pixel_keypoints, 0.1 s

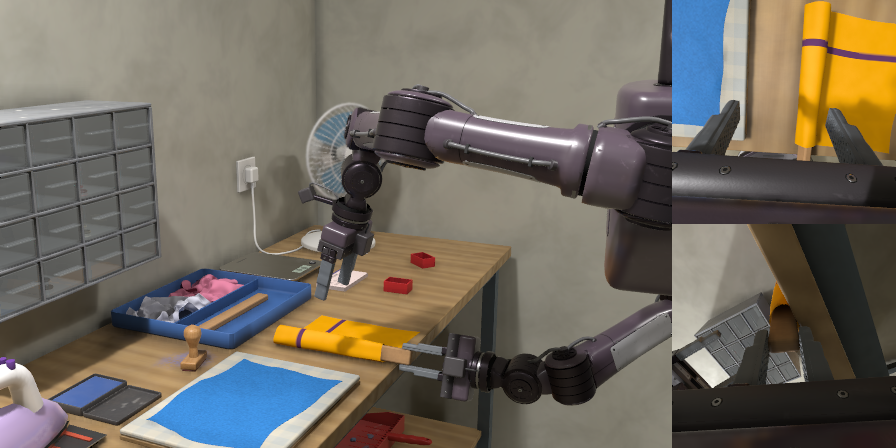R 130 240 1394, -90 -10 42, -16 98 -11, 27. L -5 107 1375, -23 91 34, 44 -22 87, 81. Base. Camera 1405, -1 -97 -24

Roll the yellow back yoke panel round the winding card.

R636715501573681503569714499 L512497500 B500500500
